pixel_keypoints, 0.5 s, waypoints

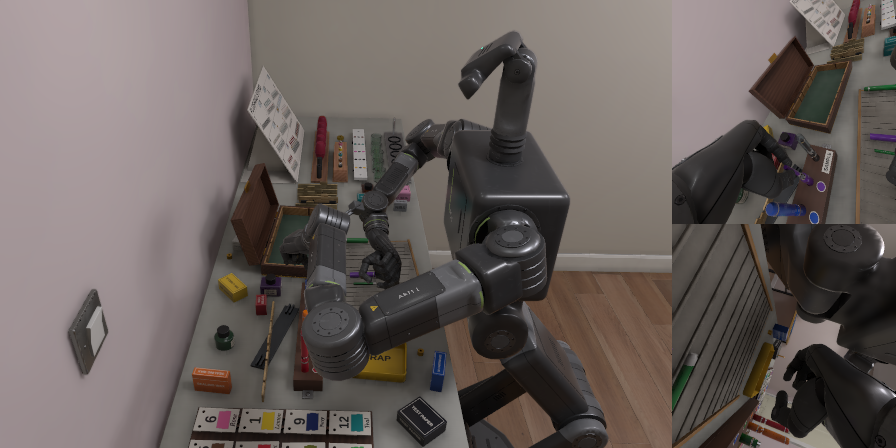R 86 148 1387, -52 76 -39, 82 31 -48, 7, tips 18 31 106, 18 63 108, 6 44 74, -10 40 66, -22 39 59. L -66 100 1347, 6 77 64, 70 42 -57, 0, tips 14 -32 124, 17 -50 125, 6 -44 67, -10 -41 60, -22 -40 55. Base. Camera 980, 2 -83 -56

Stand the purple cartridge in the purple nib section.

R558533500t500500500i500500500m500500500r500500500l501500499 L465507507473568506469564504t501495499i500504498m500500500r500500500l500500500
